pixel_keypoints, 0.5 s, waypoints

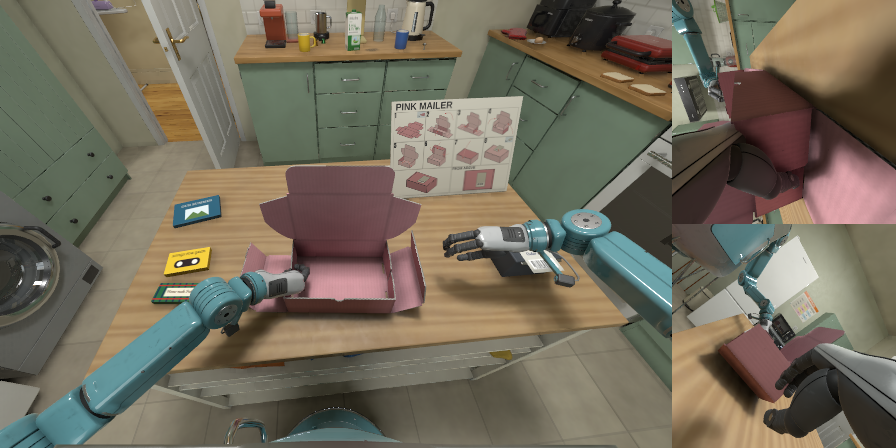R 281 71 575, -49 40 77, -86 -34 -37, 29, tips 15 25 125, 21 69 125, 4 69 125. L -107 121 629, 0 -16 99, -100 1 0, 0, tips 16 -40 125, 22 -51 126, 5 -52 125. Base. Head 0 49. Camera 1379, 0 -66 -75

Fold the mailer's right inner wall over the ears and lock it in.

R639548568597568558583556552t500498500i500502500m501501500 L447603509452571506462571506t507465482i496527485m500506497 B500500500
